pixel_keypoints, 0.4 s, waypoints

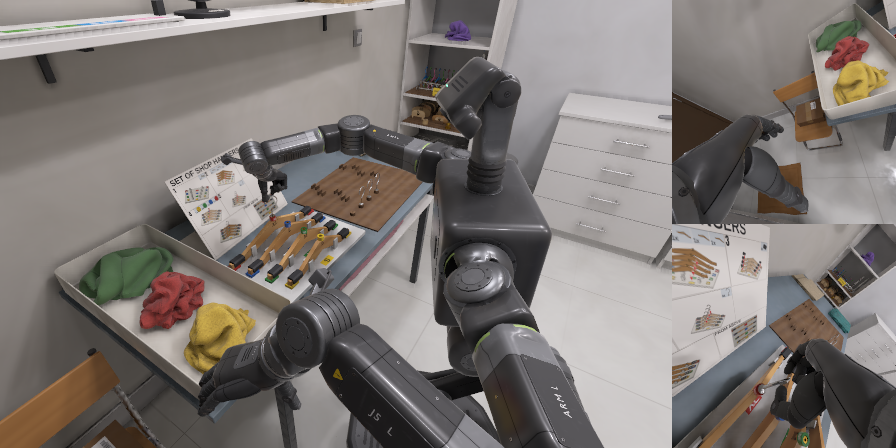R -217 -86 1220, 0 82 57, 29 -55 79, 10, tips 18 29 106, 18 64 107, 6 44 74, -10 40 66, -22 39 60. L -118 253 536, 0 82 57, 98 10 -15, 96, tips 15 12 123, 21 -106 124, 4 -106 125, -13 -107 122, -28 -104 102. Base. Camera 806, 0 -82 -57

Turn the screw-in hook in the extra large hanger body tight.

R430407496436460494432452498t499500500i500500501m500500500l501500500 L406679499 B500500500
